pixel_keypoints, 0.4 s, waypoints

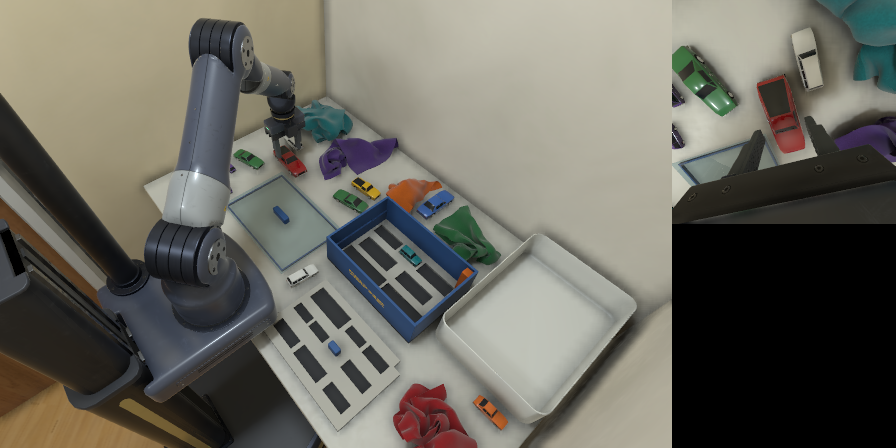R -147 -231 1213, 1 61 79, 81 -47 36, 59. Base. Camera 1690, -1 -60 -80

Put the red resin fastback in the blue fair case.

R448355525442409524463393523 B500500500
